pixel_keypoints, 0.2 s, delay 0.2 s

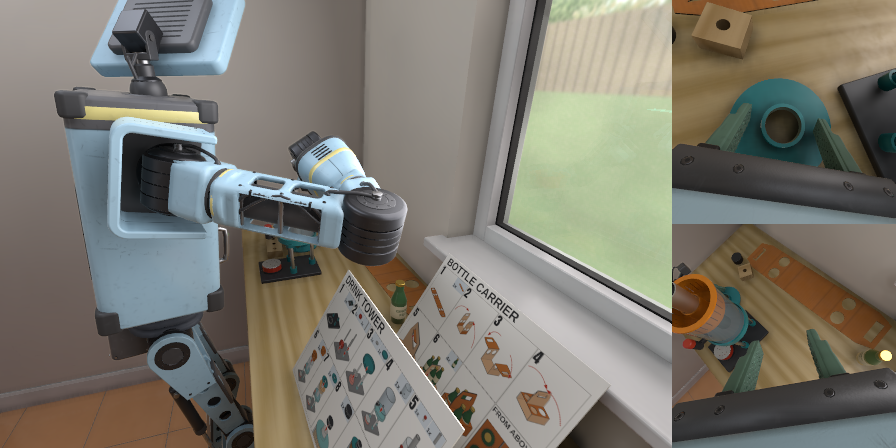R -13 -64 944, 22 46 86, 94 13 -31, 54. L -140 66 1396, 64 75 15, -25 39 -89, 75. Base. Camera 641, -1 -92 -40

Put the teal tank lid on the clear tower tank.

R483426500 L445489499463525519465519481
